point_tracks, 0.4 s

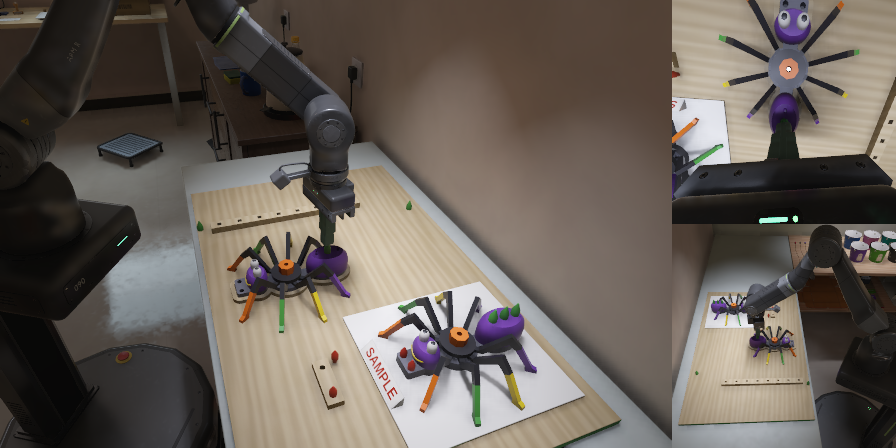R -17 25 826, -2 82 57, -49 -51 71, 0. Base. Camera 1399, 2 -82 -57
0: (327.0, 180.8, 0.757)
1: (328.7, 239.3, 0.819)
2: (323.7, 233.7, 0.833)
base: (0.000, 0.000, 0.000)

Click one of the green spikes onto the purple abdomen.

0: (317.7, 167.6, 0.752)
1: (319.7, 227.6, 0.813)
2: (314.6, 222.0, 0.828)
